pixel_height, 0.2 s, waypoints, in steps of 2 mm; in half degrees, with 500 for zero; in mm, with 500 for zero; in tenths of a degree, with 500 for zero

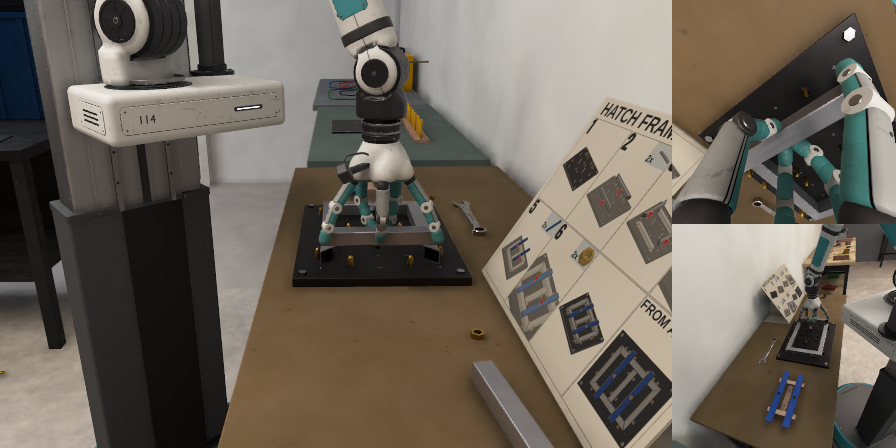R 69 322 850, 1 100 1, 1 -1 100, 20, tips 0 -18 146, 89 -29 145, 9 15 145, -9 15 145, -89 -29 145. Base. Camera 1255, 0 34 94, 100 1 0

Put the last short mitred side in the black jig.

R378231465500500500485t500532476i501500500m497474486r502474485l500500500 B500500500
